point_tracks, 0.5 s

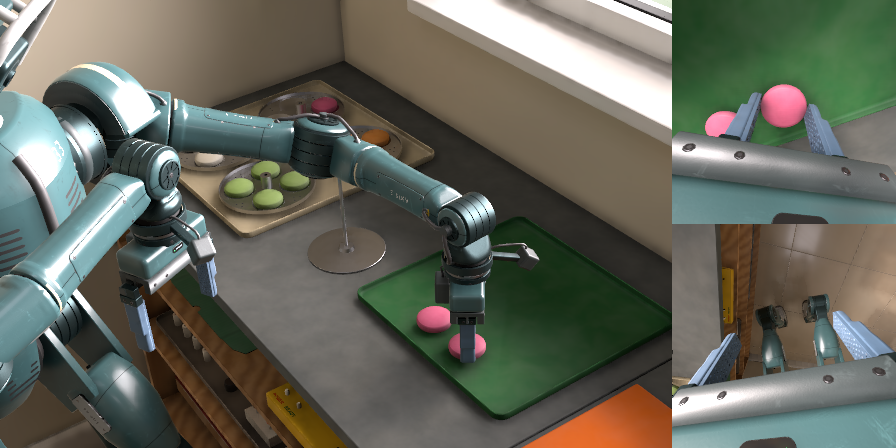R -196 110 1364, 9 83 55, -55 51 -67, 110. L 190 168 1590, 7 83 55, -11 55 -83, 52. Base. Camera 1824, -9 -83 -55
0: (159.3, 232.0, 1.298)
1: (209.2, 283.2, 1.408)
2: (141.5, 342.0, 1.321)
10: (466.3, 271.9, 1.525)
11: (466.7, 355.6, 1.560)
12: (467.2, 323.6, 1.620)
base: (0.000, 0.000, 0.000)

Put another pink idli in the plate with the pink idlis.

0: (159.2, 231.9, 1.298)
1: (209.1, 283.2, 1.408)
2: (141.5, 342.0, 1.321)
10: (443.1, 222.0, 1.553)
11: (446.1, 305.0, 1.588)
12: (443.9, 276.0, 1.648)
